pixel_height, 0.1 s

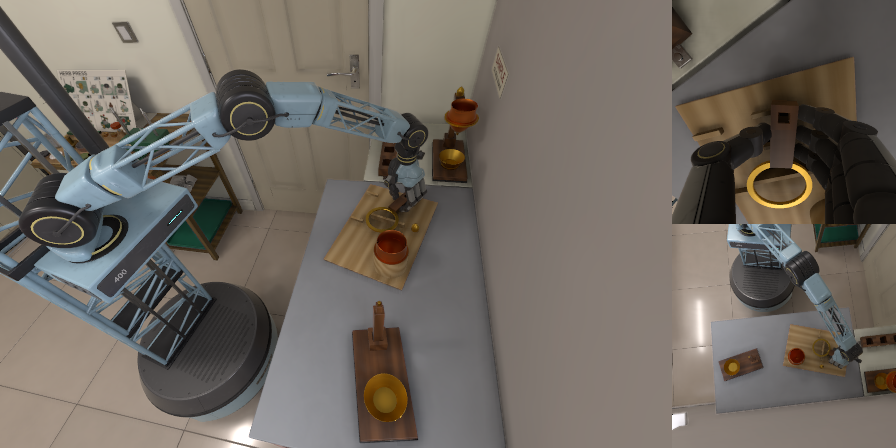R 170 799 776, 1 100 0, 71 0 -71, 28, tips 0 -27 175, 30 24 178, 0 24 178, -30 24 178. Base. Camera 846, -7 76 64, 100 9 0

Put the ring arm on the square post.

R402198048500499500485t500523491i500488496m500488496r500490497
